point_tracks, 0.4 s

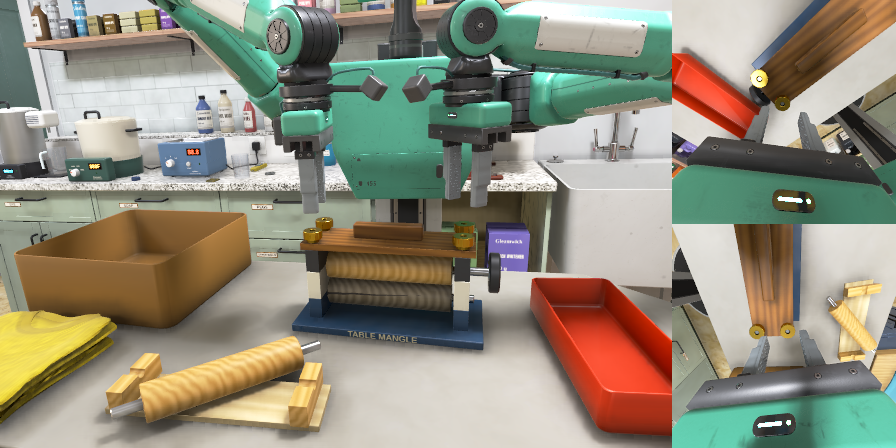R -30 -34 633, 6 95 29, -14 30 -94, 45. L 177 -41 626, 5 96 29, -40 -24 88, 44. Base. Camera 334, -5 -96 -29
0: (306.9, 108.9, 0.597)
1: (317.8, 192.5, 0.663)
2: (309.0, 204.2, 0.602)
10: (466.9, 102.2, 0.591)
11: (449.8, 188.7, 0.654)
12: (480.3, 197.2, 0.598)
base: (0.000, 0.000, 0.000)

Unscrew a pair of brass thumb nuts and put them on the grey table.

0: (304.2, 129.2, 0.600)
1: (318.2, 210.6, 0.664)
2: (302.3, 223.5, 0.608)
10: (466.4, 123.2, 0.597)
11: (450.4, 207.2, 0.657)
12: (478.7, 216.8, 0.605)
